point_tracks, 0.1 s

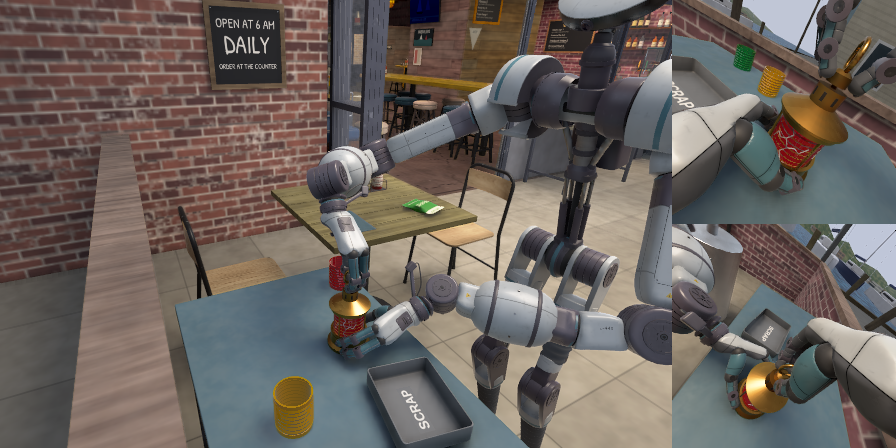R 36 138 951, -2 92 39, 34 37 -86, 18, tips 22 37 153, 34 75 154, 9 76 154. L 42 283 1011, -78 37 50, 38 -36 85, 87, tips 25 -5 153, 35 -110 154, 11 -114 154. Camera 694, 2 -91 -41
0: (351.4, 234.8, 0.904)
1: (346.9, 276.0, 0.967)
2: (352.7, 283.9, 0.934)
3: (0.022, 0.037, 0.153)
4: (0.034, 0.075, 0.154)
5: (0.009, 0.076, 0.154)
10: (391.2, 321.8, 0.951)
11: (358.1, 321.1, 1.056)
12: (343.8, 346.1, 0.965)
13: (0.025, -0.005, 0.153)
14: (0.035, -0.110, 0.154)
15: (0.011, -0.114, 0.154)

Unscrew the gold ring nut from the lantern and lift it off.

0: (351.1, 235.0, 0.903)
1: (347.9, 277.7, 0.960)
2: (351.3, 282.5, 0.940)
3: (0.023, 0.051, 0.150)
4: (0.033, 0.069, 0.153)
5: (0.009, 0.071, 0.152)
10: (390.9, 323.5, 0.952)
11: (357.3, 323.8, 1.053)
12: (344.8, 346.3, 0.973)
13: (0.025, -0.004, 0.153)
14: (0.035, -0.109, 0.154)
15: (0.011, -0.113, 0.154)
